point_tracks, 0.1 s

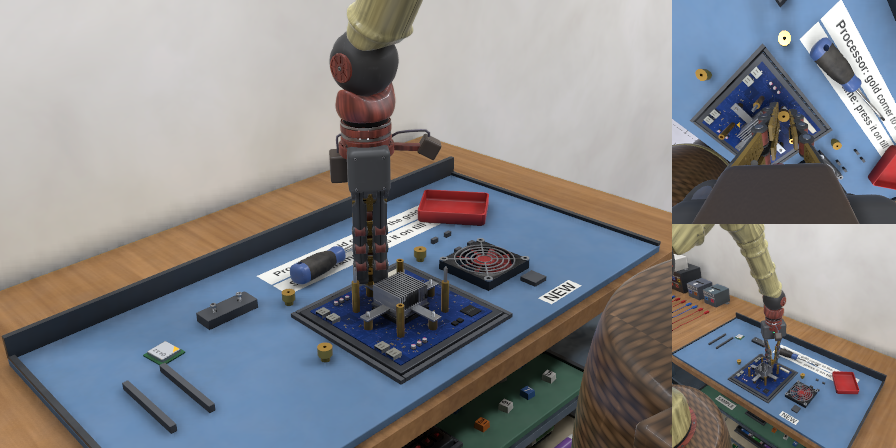R 45 55 1094, 4 90 43, -5 -43 90, 16. Camera 596, -4 -90 -43
0: (366.4, 181.4, 1.042)
1: (369.8, 270.1, 1.077)
2: (367.5, 257.3, 1.110)

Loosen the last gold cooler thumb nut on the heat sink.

0: (366.6, 181.3, 1.041)
1: (374.3, 267.6, 1.083)
2: (362.7, 259.2, 1.105)
